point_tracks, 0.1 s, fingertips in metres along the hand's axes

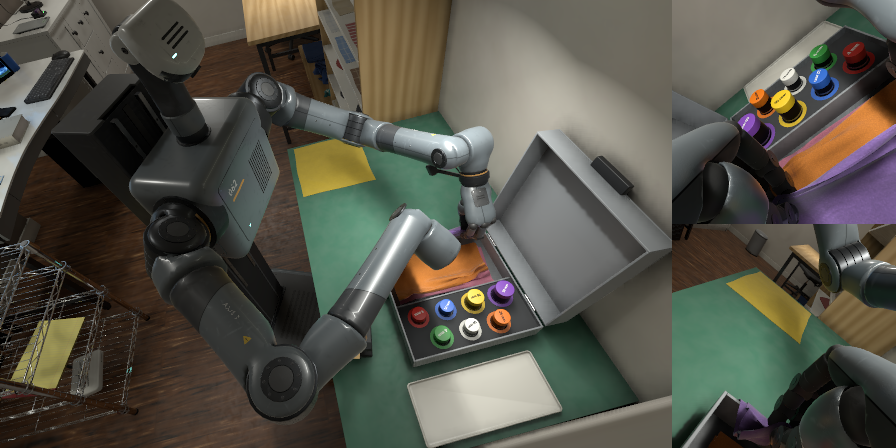R 166 58 844, 11 51 85, -23 -82 52, 0, tips 17 44 121, 24 57 124, 6 54 123, -14 43 57. L 327 15 849, 10 50 86, -24 -82 51, 0, tips 17 -43 121, 24 -56 125, 6 -53 123, -14 -43 56. Base. Camera 1599, -13 -58 -80
0: (404.3, 221.5, 0.742)
1: (402.3, 249.4, 0.839)
2: (399.7, 242.6, 0.849)
3 thumb: (0.017, 0.044, 0.121)
4 index: (0.024, 0.057, 0.124)
5 middle: (0.006, 0.054, 0.123)
6 ring: (-0.014, 0.043, 0.057)
10: (476.5, 202.7, 0.746)
11: (462.5, 225.7, 0.854)
12: (466.0, 232.3, 0.844)
13 thumb: (0.017, -0.043, 0.121)
14 index: (0.024, -0.056, 0.125)
15 middle: (0.006, -0.053, 0.123)
16 ring: (-0.014, -0.043, 0.056)
base: (0.000, 0.000, 0.000)

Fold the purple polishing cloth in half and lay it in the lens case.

0: (407.5, 232.2, 0.738)
1: (404.7, 257.9, 0.837)
2: (402.1, 250.9, 0.847)
3 thumb: (0.021, 0.069, 0.108)
4 index: (0.023, 0.041, 0.117)
5 middle: (0.006, 0.043, 0.117)
6 ring: (-0.013, 0.043, 0.056)
10: (479.9, 212.5, 0.742)
11: (465.3, 233.5, 0.851)
12: (468.8, 240.3, 0.841)
13 thumb: (0.021, -0.068, 0.109)
14 index: (0.023, -0.039, 0.117)
15 middle: (0.006, -0.042, 0.116)
16 ring: (-0.013, -0.043, 0.056)
